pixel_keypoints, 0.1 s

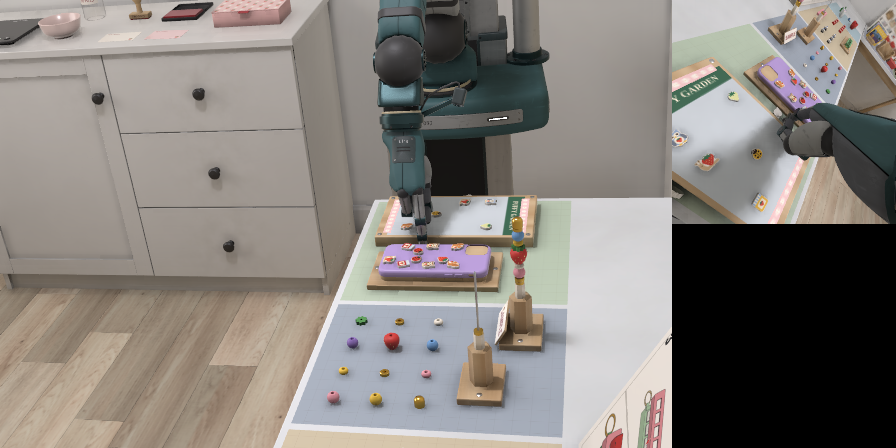R 126 -13 1511, 17 72 67, -16 69 -71, 0, tips 33 78 94, 29 110 122, 6 40 64. Camera 733, -12 -88 -46

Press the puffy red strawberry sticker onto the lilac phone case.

R573400501583482501582496501t500500500i500500500m500499500
